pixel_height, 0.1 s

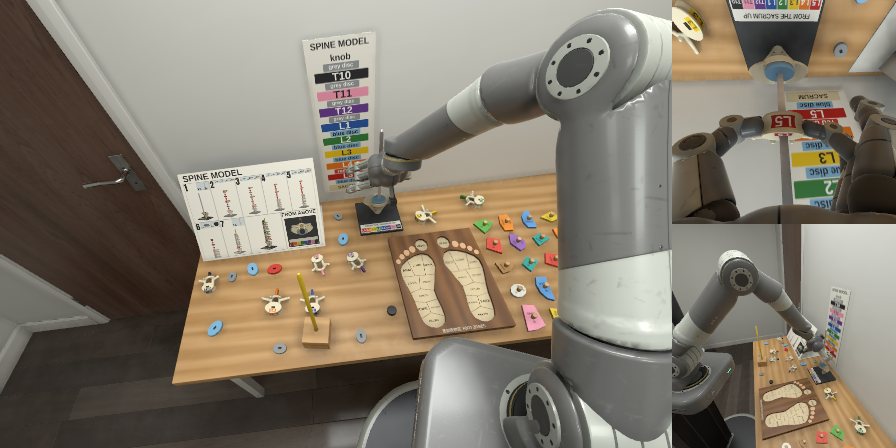R 82 672 723, -12 81 58, -99 -9 -8, 46, tips 0 -37 159, 30 94 176, 0 32 160, -30 94 177. Base. Camera 858, -6 77 63, 100 8 0

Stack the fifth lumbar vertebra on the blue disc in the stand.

R378184160500500500485t500507497i500500500m500490497r500501500 B500500500
